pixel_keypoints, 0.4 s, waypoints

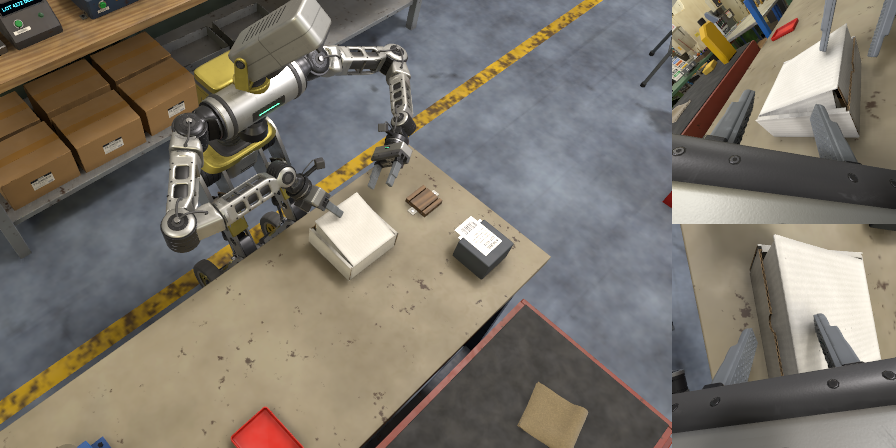R -15 -40 1657, 60 42 68, 64 27 -72, 62. L 127 -116 1674, -35 86 -38, -67 6 74, 61. Base. Camera 1429, 8 -57 -82

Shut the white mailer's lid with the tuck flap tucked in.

R464454514482476515501489513 L557386500 B500500500
